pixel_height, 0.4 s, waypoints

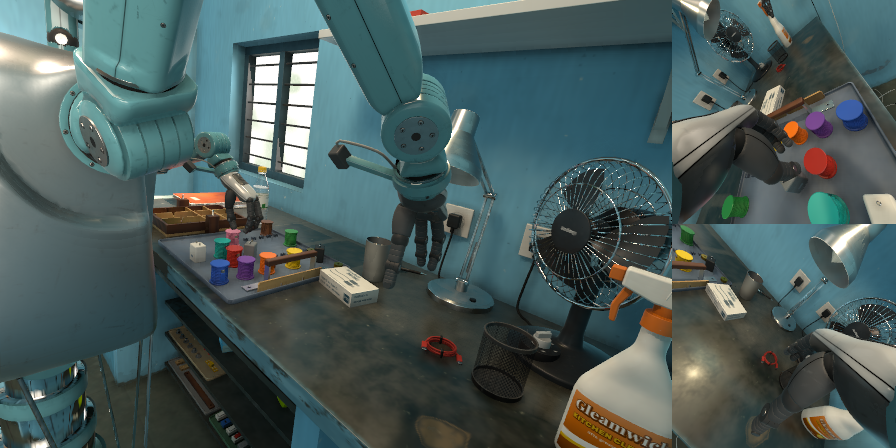R 127 171 452, 0 100 0, 60 0 80, 96, tips 15 -12 123, 21 106 124, 4 106 125. L -215 267 865, 1 100 1, -94 1 33, 26, tips 15 -27 125, 21 -67 126, 4 -67 125. Base. Camera 376, 3 25 97, 99 -13 0

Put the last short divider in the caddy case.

R409268206500500500500 L268252096500544502499t500500500 B500500500
